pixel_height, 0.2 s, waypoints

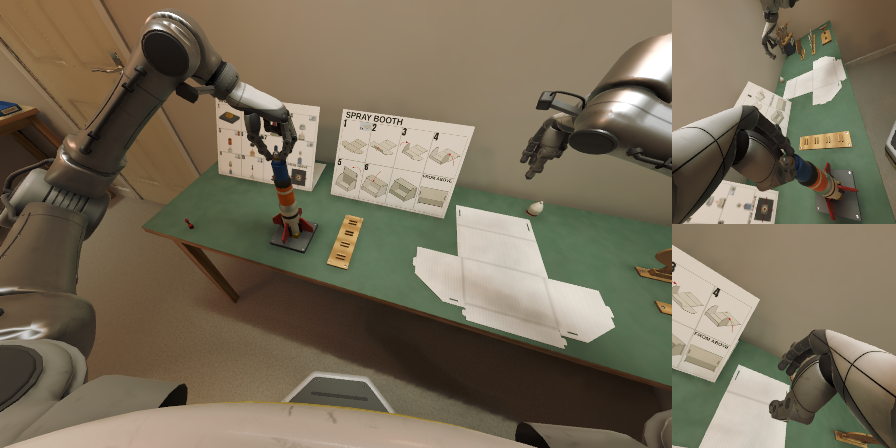R 450 306 442, 0 100 -1, 49 1 87, 48, tips 13 19 134, 25 83 136, 7 83 135, -11 43 72. L -137 286 458, 1 100 0, -98 1 -22, 15, tips 16 -33 134, 26 -63 136, 7 -65 136, -11 -46 60. Base. Camera 591, 0 76 65, 100 0 0

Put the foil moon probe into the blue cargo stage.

R539177250501506500499t500499500i500500500m500499500r500500500 L276153305500500500502t500500500i500498500m500499500r500500500 B500500500
